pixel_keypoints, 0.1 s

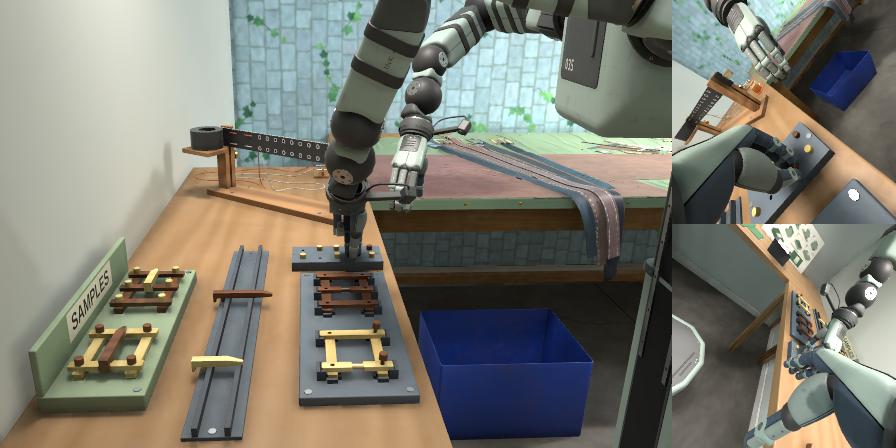R 142 -45 1113, 1 94 34, -38 32 -87, 81, tips 13 -10 103, 18 89 104, 3 90 105, -11 90 102. L 28 44 978, 0 94 33, 3 33 -94, 1, tips 12 -31 105, 21 -45 106, 5 -43 105, -8 -34 53. Base. Camera 399, 1 -94 -34

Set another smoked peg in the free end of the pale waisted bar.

R577367500 L517424497516534499516528495t501492498i498504498m500502499r500500498 B500500500
